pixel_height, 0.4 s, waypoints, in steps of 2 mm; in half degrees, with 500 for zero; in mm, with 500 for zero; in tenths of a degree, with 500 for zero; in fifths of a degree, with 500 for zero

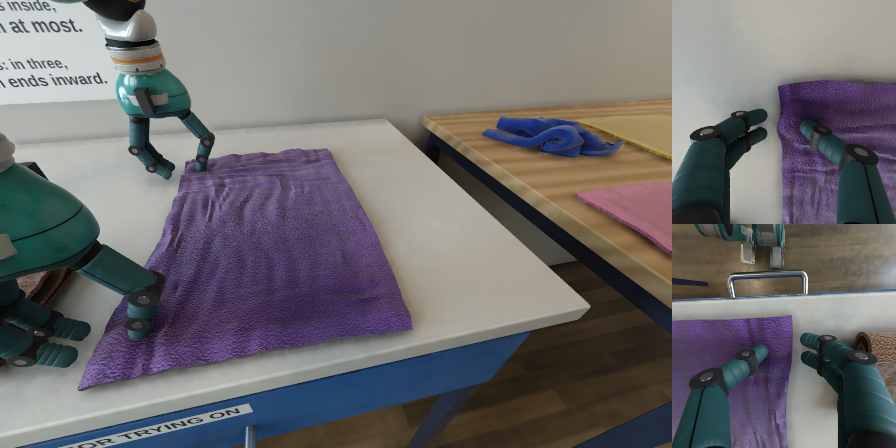R -195 212 118, 1 100 -1, -98 0 -22, 36, tips 0 -27 145, 12 26 146, -12 27 147. L -262 211 422, -3 100 8, 98 1 20, 36, tips 0 27 146, 12 -26 147, -12 -26 146. Base. Head -3 39. Camera 1054, 0 63 78, 100 0 0

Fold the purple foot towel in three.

R110267446500486500499t500500500i500500500m500500500 L175140443497483499500t500501500i500500500m500500500 B500500500 E501500
